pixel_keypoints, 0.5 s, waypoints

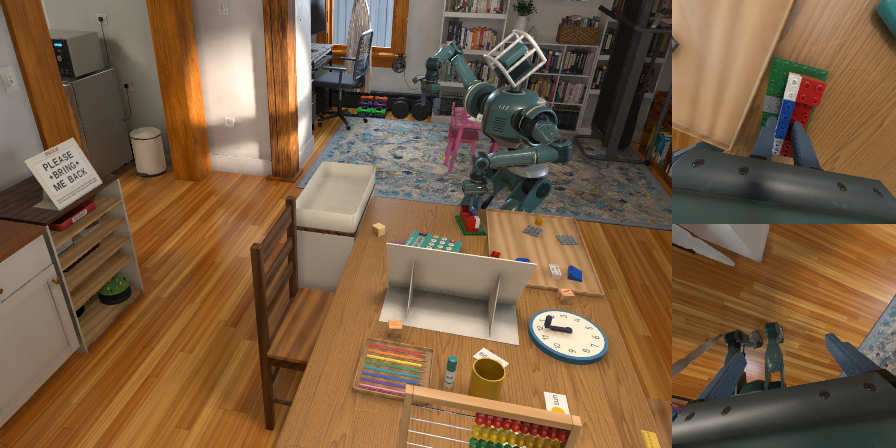R 471 -597 2509, -1 87 49, -34 -47 82, 110. L 573 -68 2042, 3 86 51, -100 4 0, 22. Base. Camera 1768, 1 -87 -49

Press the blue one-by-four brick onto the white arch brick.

R594288500597329500585319500 L640440504631480502641479503 B501500500
